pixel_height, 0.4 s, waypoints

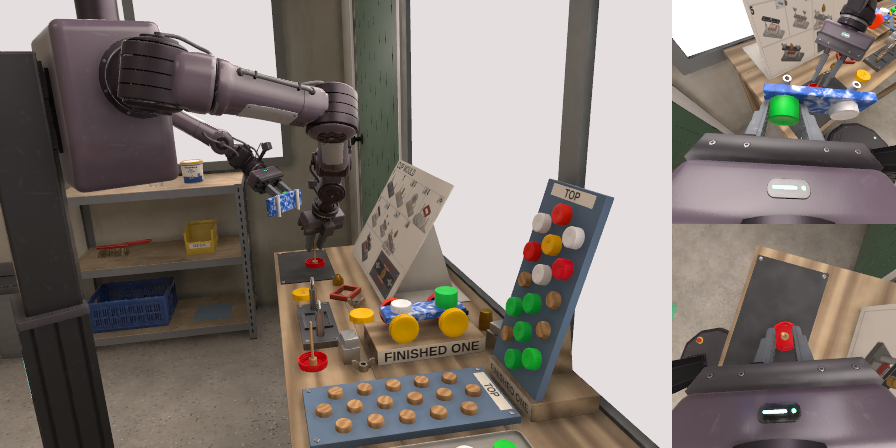R -79 412 1314, -27 85 46, 86 0 50, 24. L -161 314 1485, 70 57 -43, -52 0 -86, 41. Base. Camera 474, -1 26 97, 100 5 0

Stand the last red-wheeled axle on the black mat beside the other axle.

R312231100498498498500 L286197160500500500490 B500500500
